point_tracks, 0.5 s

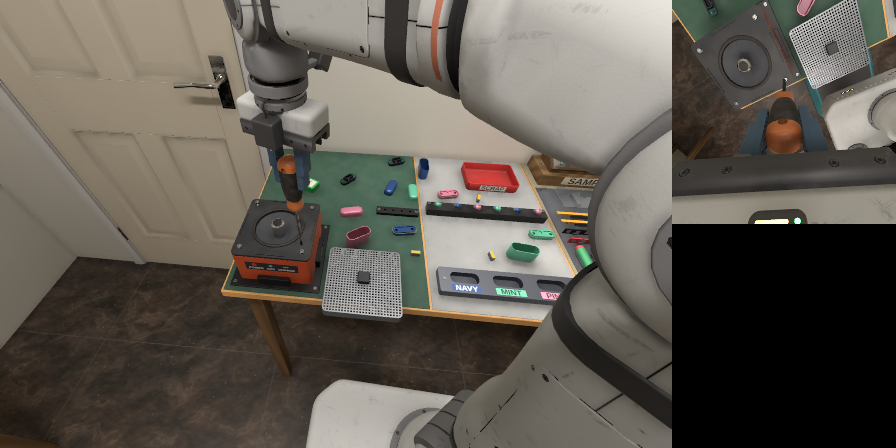R -68 -72 464, 0 67 74, 89 34 -31, 31. Base. Head 8 48. Camera 579, 0 -67 -74
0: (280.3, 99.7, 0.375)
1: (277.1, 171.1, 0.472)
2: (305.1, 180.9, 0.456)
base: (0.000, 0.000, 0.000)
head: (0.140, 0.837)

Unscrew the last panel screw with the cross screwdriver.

0: (286.3, 90.2, 0.394)
1: (297.0, 157.3, 0.497)
2: (293.0, 173.3, 0.469)
